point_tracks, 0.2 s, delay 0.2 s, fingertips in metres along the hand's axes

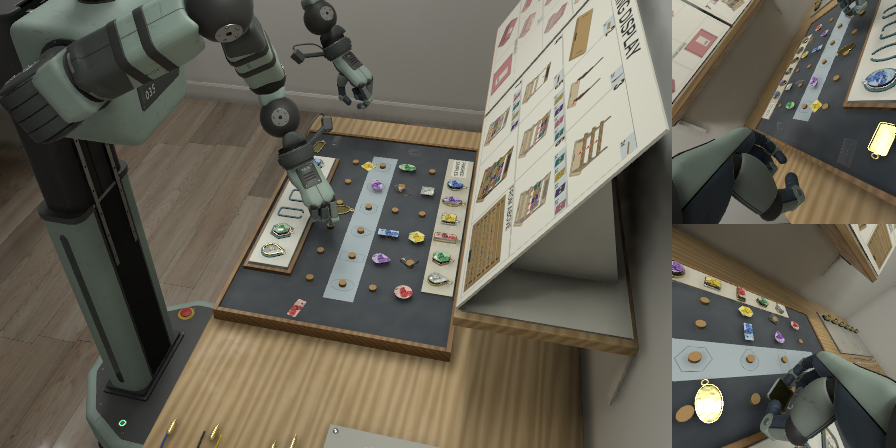R -19 -12 1164, 12 67 73, 46 62 -64, 14, tips 15 21 91, 14 56 91, 5 38 54, -8 36 48. L 41 -259 1406, 3 75 66, -79 -38 47, 7, tips 15 -25 91, 15 -54 92, 5 -36 63, -8 -34 55. Base. Camera 805, -3 -76 -65
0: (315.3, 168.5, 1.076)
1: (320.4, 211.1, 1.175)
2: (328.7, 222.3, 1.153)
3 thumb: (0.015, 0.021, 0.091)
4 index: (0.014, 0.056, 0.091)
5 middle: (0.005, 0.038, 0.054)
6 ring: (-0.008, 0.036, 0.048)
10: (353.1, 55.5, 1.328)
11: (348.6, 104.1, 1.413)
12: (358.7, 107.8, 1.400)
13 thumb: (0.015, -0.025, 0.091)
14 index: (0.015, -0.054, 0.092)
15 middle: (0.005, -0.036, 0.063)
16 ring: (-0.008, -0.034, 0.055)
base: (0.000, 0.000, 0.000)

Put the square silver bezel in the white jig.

0: (313.3, 160.6, 1.093)
1: (312.9, 207.2, 1.185)
2: (322.2, 210.6, 1.178)
3 thumb: (0.015, 0.024, 0.089)
4 index: (0.015, 0.053, 0.090)
10: (353.1, 55.7, 1.328)
11: (348.6, 104.2, 1.413)
12: (358.7, 107.8, 1.400)
13 thumb: (0.014, -0.025, 0.091)
14 index: (0.014, -0.054, 0.092)
